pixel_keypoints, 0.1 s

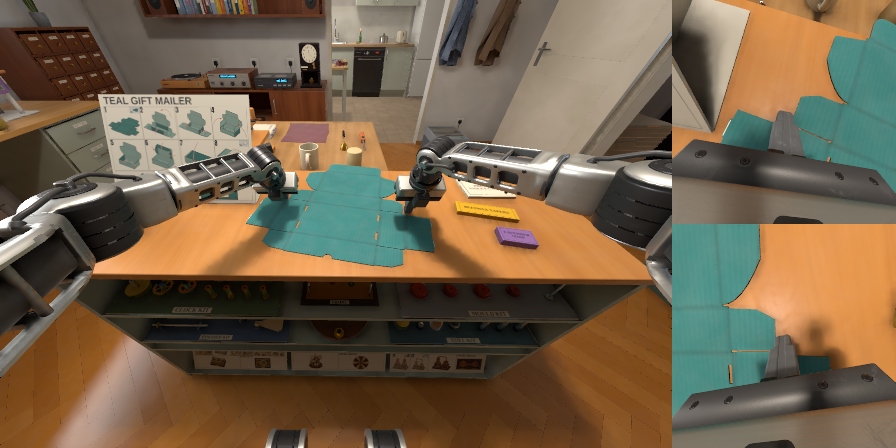R 208 -44 645, 1 46 89, 100 1 -1, 0. L -159 -90 695, 1 20 98, 100 1 -1, 0. Base. Head 0 42. Camera 413, 0 -74 -67

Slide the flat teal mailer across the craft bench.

R583444478566484481573484481 L433445459448466465442466465 B500500500 E501499
